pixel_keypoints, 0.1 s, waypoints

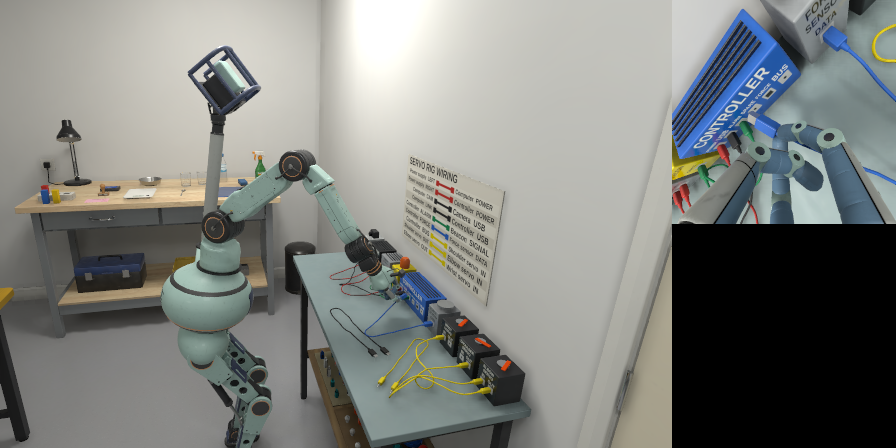R 221 266 1500, 57 72 39, -69 68 -24, 13, tips 0 28 102, 5 -2 141, -9 0 144. Base. Camera 795, 3 -95 -32

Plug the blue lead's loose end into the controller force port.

R544581507566610501557622503t500500500i485498491m516498492 B500500500
